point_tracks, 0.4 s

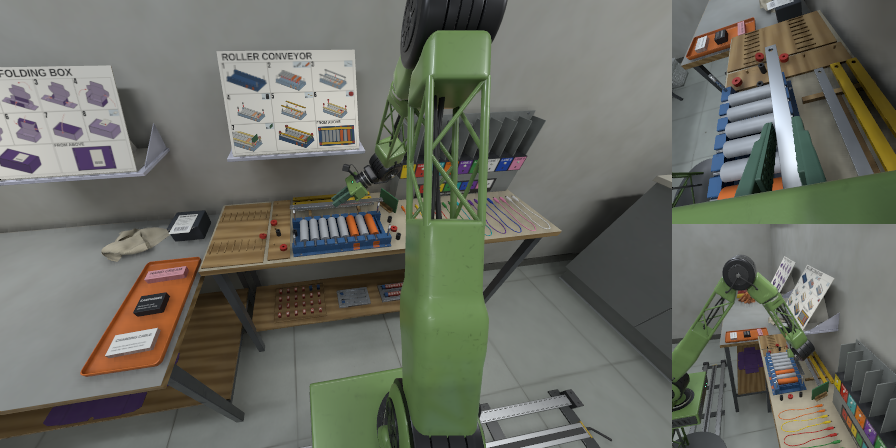R -12 -82 884, -78 54 32, -14 -65 74, 21. Base. Camera 627, 0 -75 -66
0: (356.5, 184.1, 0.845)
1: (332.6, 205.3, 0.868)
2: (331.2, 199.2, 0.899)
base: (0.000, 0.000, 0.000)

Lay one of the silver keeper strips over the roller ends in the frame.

0: (356.3, 187.0, 0.853)
1: (332.5, 207.2, 0.880)
2: (331.4, 202.5, 0.904)
